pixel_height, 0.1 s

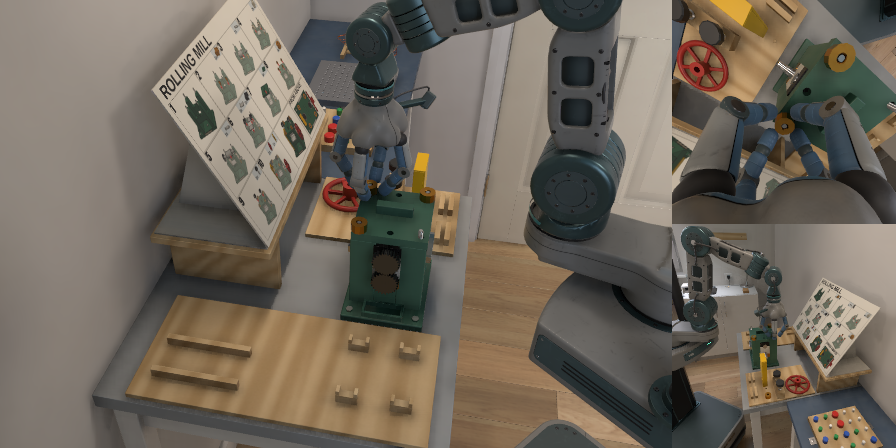R 59 677 932, 0 100 0, -37 0 -93, 30, tips 0 -25 158, 24 0 157, 0 25 158, -24 0 158. Base. Camera 849, 0 63 77, 100 0 0

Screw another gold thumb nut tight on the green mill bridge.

R369182172500441500489t500506500i496500501m500495500r506500500 B500500500
